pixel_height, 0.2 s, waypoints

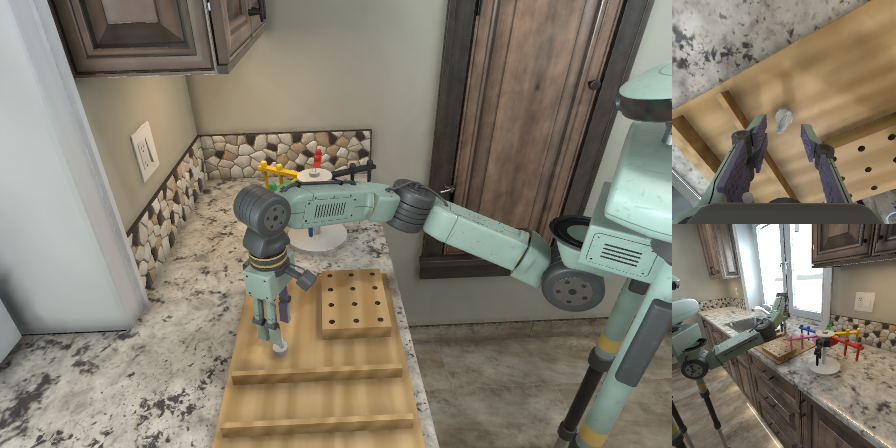R -123 568 573, 0 100 0, 41 0 91, 43. Base. Camera 654, -1 52 85, 100 2 0

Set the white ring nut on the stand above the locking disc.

R277329070 B500500500
